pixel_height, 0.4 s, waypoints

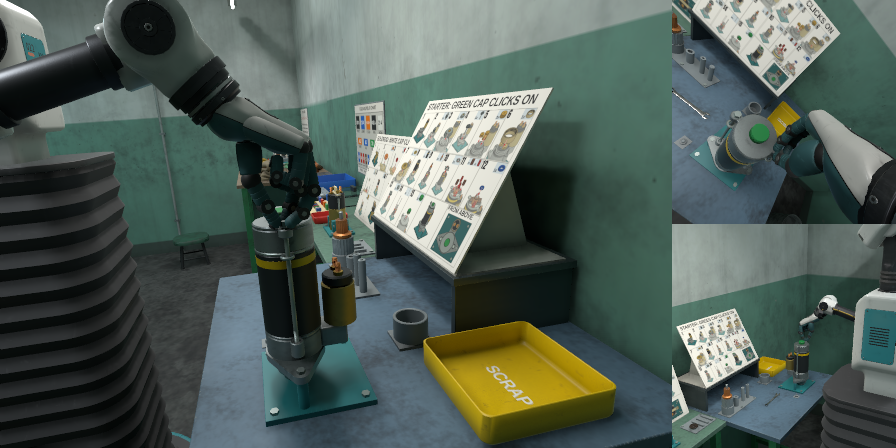R -71 110 467, 2 100 -1, 93 -1 37, 0, tips 19 40 124, 24 52 125, 6 55 125, -10 42 56, -22 42 51. Base. Camera 361, -2 25 97, 100 7 0

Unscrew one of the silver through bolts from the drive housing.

R282218250498420501500t492510496i499497499m500494498r500501499l500500500 B500500500
